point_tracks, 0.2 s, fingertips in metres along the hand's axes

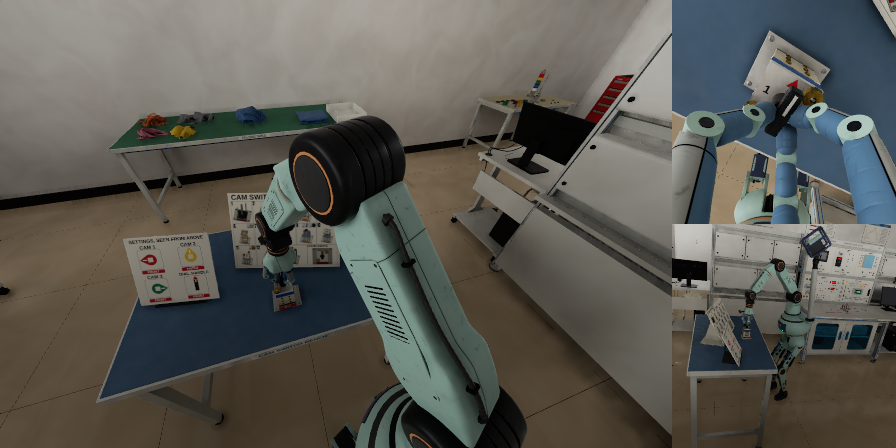R -173 178 729, -8 73 68, 96 -14 26, 9, tips 0 -16 146, 9 8 145, -8 7 144. Base. Camera 747, 0 -74 -68
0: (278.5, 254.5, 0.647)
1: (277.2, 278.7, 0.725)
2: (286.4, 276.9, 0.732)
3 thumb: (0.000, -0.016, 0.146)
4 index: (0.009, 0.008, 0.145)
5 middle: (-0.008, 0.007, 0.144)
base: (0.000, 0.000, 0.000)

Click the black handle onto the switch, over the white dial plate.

0: (278.3, 254.2, 0.646)
1: (278.6, 278.2, 0.725)
2: (284.9, 276.9, 0.730)
3 thumb: (0.000, -0.012, 0.144)
4 index: (0.006, 0.005, 0.143)
5 middle: (-0.005, 0.005, 0.142)
